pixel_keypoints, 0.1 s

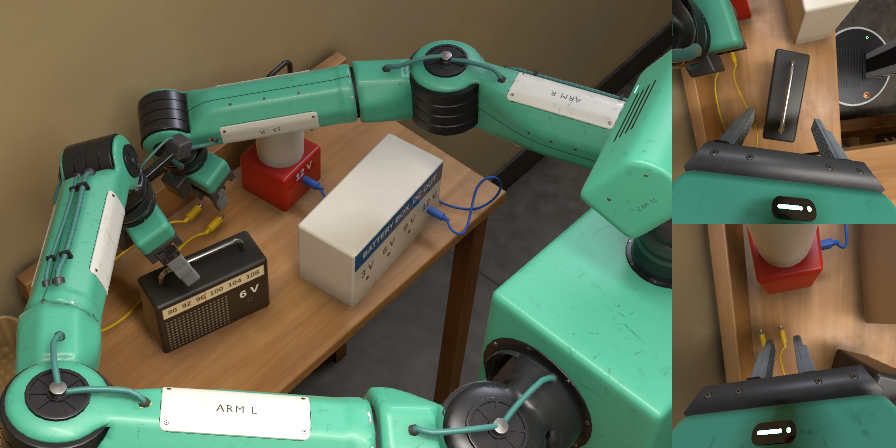R -185 -41 1654, 18 43 88, 81 44 -38, 28. L -214 36 1472, 29 48 83, 51 65 -56, 85. Base. Camera 1311, 1 -65 -76

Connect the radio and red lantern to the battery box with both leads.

R348401501360449501385470502 L298471500 B500500500
